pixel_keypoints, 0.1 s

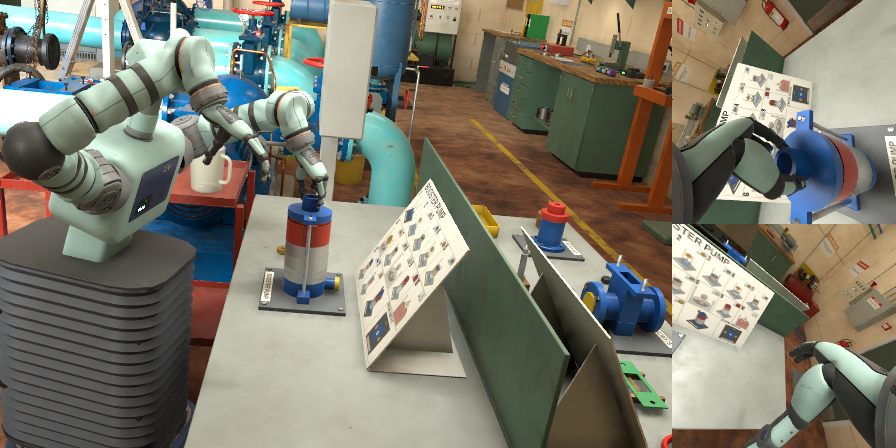R -173 -91 1125, -11 93 36, 88 26 -40, 81, tips 13 -23 96, 18 100 97, 3 101 98. L -53 -51 1419, -7 84 54, -75 -40 53, 21, tips 12 -15 104, 16 -60 105, 6 -38 53. Base. Camera 690, 10 -93 -36

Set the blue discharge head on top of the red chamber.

R403319500t500500500i500500500m500500500 L478387498470457495480464500t507466488i501529489m500500500 B500500500
